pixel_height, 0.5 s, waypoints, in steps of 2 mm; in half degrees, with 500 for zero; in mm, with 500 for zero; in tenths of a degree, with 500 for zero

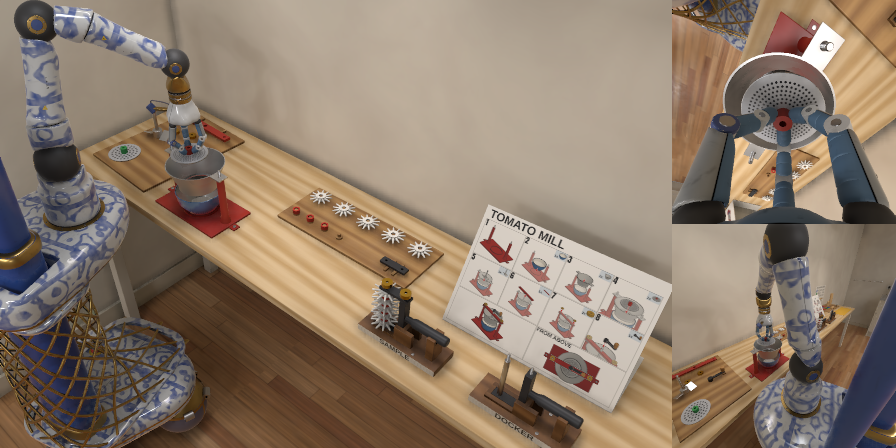R -414 983 1552, 0 100 -1, 66 1 75, 15, tips 0 -17 145, 13 7 145, -13 7 145. Base. Camera 1987, 0 63 78, 100 0 0

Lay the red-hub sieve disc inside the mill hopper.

R194168471500500500485t500515492i484489489m516487489 B500500500
